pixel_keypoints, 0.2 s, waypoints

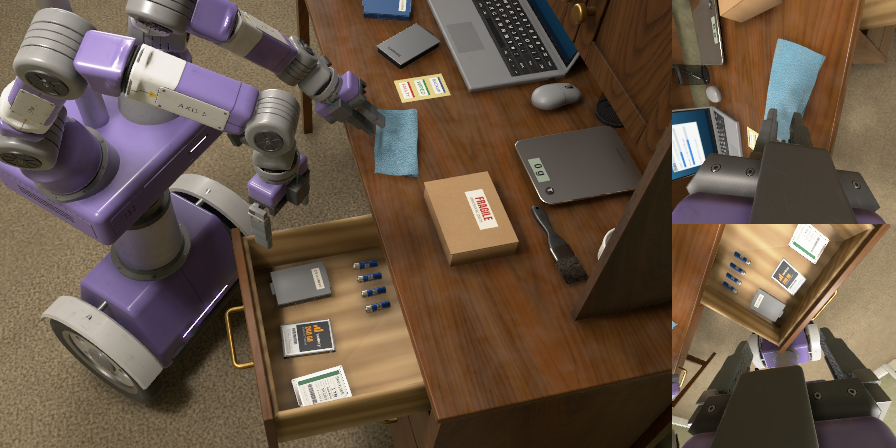R -88 -10 1215, 0 59 81, -54 68 -50, 94. L 76 -202 1495, 70 44 57, -72 41 56, 20. Camera 1300, 0 -59 -81

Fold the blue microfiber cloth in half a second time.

R441418500 L501303486529360493547341496
